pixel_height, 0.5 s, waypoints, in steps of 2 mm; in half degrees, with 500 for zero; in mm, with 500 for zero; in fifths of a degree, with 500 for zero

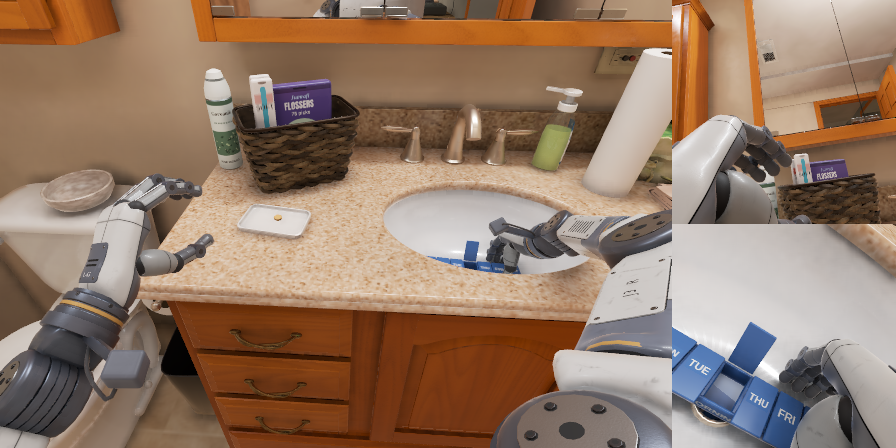R 356 556 568, -14 99 2, 14 0 99, 68, tips 15 5 124, 21 88 125, 4 87 125, -13 88 121, -28 96 106. L -174 260 358, 47 29 83, 21 88 -42, 47, tips 15 -16 124, 21 -78 125, 4 -78 125, -12 -78 122, -27 -80 109. Head -41 37. Camera 1297, 0 60 80, 100 0 0

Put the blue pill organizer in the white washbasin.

R502252396500500500499t500500500i500501500m500501500r500501500l500495502 L195217518500500500499t500500500i500500500m500501500r500500500 E500501
